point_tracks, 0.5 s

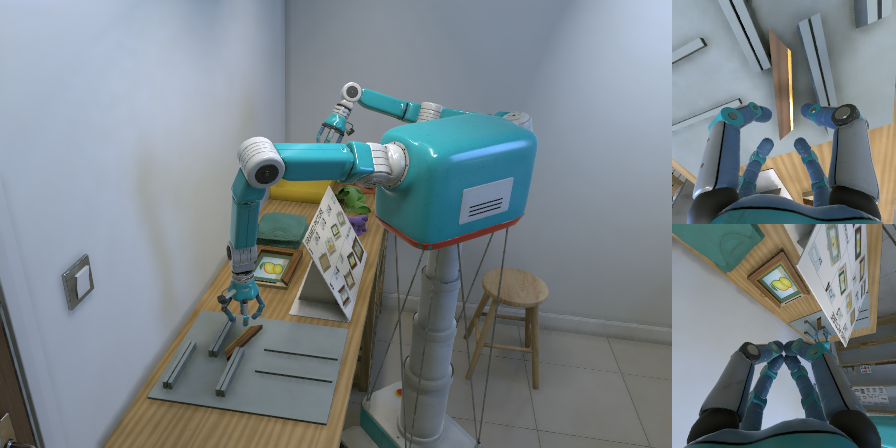R -43 -255 1987, -44 90 0, 11 5 -99, 5, tips 0 -9 124, 9 0 123, 0 9 123, -9 0 123. L -259 263 1637, -4 90 44, -97 7 -24, 46, tips 0 33 122, 27 0 121, 0 -26 121, -26 0 121. Base. Camera 1079, 4 -89 -46
0: (337.8, 117.1, 1.988)
1: (322.0, 148.9, 2.000)
2: (322.7, 148.3, 1.974)
3: (0.000, -0.009, 0.124)
4: (0.009, 0.000, 0.123)
5: (0.000, 0.009, 0.123)
6: (-0.009, 0.000, 0.123)
10: (242.1, 279.8, 1.583)
11: (231.5, 317.3, 1.629)
12: (255.0, 314.8, 1.644)
13: (0.000, 0.033, 0.122)
14: (0.027, 0.000, 0.121)
15: (0.000, -0.026, 0.121)
16: (-0.026, 0.000, 0.121)
base: (0.000, 0.000, 0.000)

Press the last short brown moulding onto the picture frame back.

0: (337.8, 117.1, 1.988)
1: (322.1, 148.8, 1.999)
2: (322.7, 148.3, 1.975)
3: (0.000, -0.009, 0.123)
10: (241.8, 288.9, 1.592)
11: (228.9, 326.6, 1.634)
12: (257.1, 322.7, 1.656)
13: (0.000, 0.037, 0.123)
14: (0.037, 0.000, 0.123)
15: (0.000, -0.037, 0.123)
16: (-0.037, 0.000, 0.123)
